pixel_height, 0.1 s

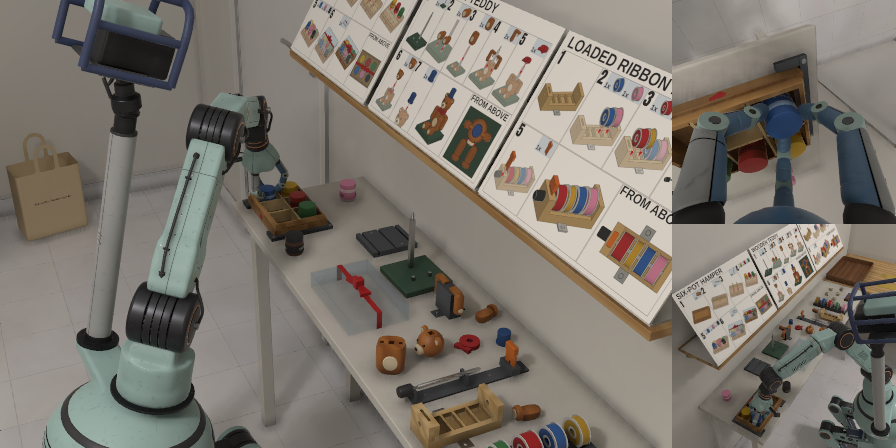R -181 1011 2009, 10 96 27, 34 -28 90, 37, tips 0 -28 146, 23 13 146, -22 12 146. Base. Camera 1065, 0 48 87, 100 0 0

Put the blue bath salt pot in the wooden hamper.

R266190050500500500485t500512496i484491493m516491493
